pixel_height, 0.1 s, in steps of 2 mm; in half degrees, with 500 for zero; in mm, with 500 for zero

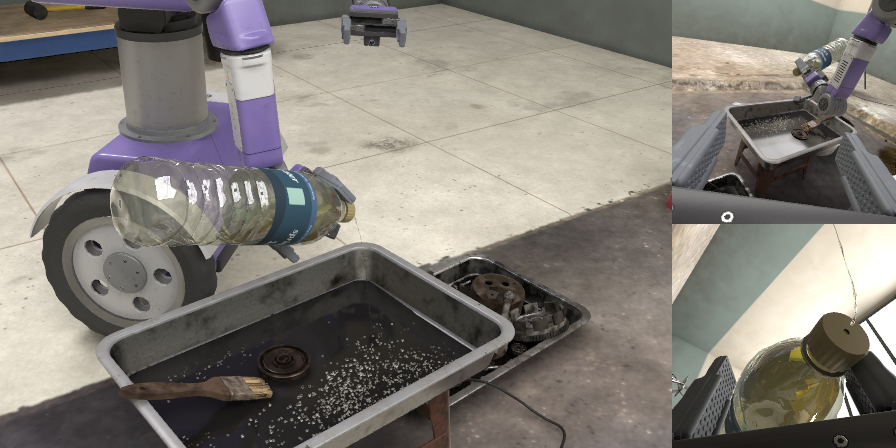R -20 422 795, 37 -20 -91, 68 -61 41, 88. L 77 349 1408, -1 7 -100, -100 -4 1, 94. Camera 907, 1 47 88, 100 -1 0

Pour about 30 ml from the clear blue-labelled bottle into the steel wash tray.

R314220243500500500496 L374036279
